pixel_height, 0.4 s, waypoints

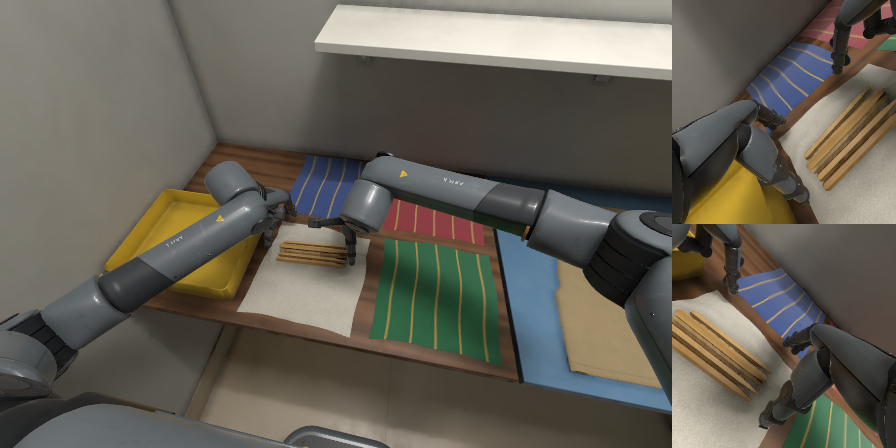R 37 574 426, 0 100 -10, 4 10 99, 96, tips 17 -13 121, 29 106 123, 6 107 125, -13 41 67. L -137 573 466, -2 100 -9, -35 -9 -93, 96, tips 17 13 122, 29 -102 125, 6 -107 125, -13 -41 67. Base. Head 11 50. Camera 627, 0 77 64, 100 0 0

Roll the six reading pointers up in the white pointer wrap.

R354243051506510500500t500500501i500500500m500500500r500500500 L276227052506489497500t500500500i501496498m500500500r500500500 B500500500 E501503
